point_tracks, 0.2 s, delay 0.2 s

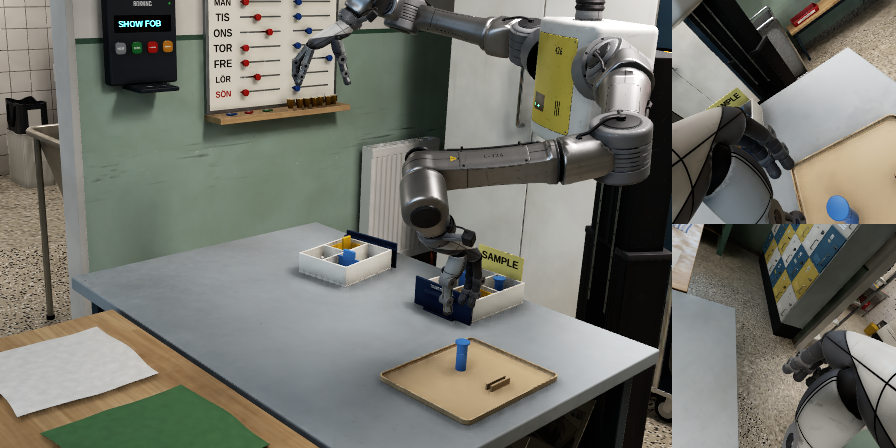R -32 -355 2053, -3 95 30, -99 2 -15, 104, tips 9 -10 133, 25 112 135, 7 113 135, -11 113 131. L 216 139 1467, -4 95 30, -64 21 -74, 42, tips 14 -22 134, 26 -80 135, 6 -80 135, -11 -43 71. Base. Camera 676, 3 -96 -29
0: (323.4, 29.5, 2.018)
1: (346.9, 79.4, 2.063)
2: (297.3, 79.0, 2.044)
3: (0.009, -0.010, 0.133)
4: (0.025, 0.112, 0.135)
5: (0.007, 0.113, 0.135)
6: (-0.011, 0.113, 0.131)
10: (463.0, 237.4, 1.431)
11: (447.7, 306.8, 1.444)
12: (466.6, 297.1, 1.490)
13: (0.014, -0.022, 0.134)
14: (0.026, -0.080, 0.135)
15: (0.006, -0.080, 0.135)
16: (-0.011, -0.043, 0.071)
base: (0.000, 0.000, 0.000)

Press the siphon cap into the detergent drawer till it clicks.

0: (323.4, 29.5, 2.018)
1: (346.9, 79.5, 2.063)
2: (297.3, 79.1, 2.044)
10: (472.0, 254.0, 1.408)
11: (457.1, 324.7, 1.420)
12: (476.1, 314.2, 1.466)
15: (0.007, -0.081, 0.135)
16: (-0.011, -0.043, 0.072)
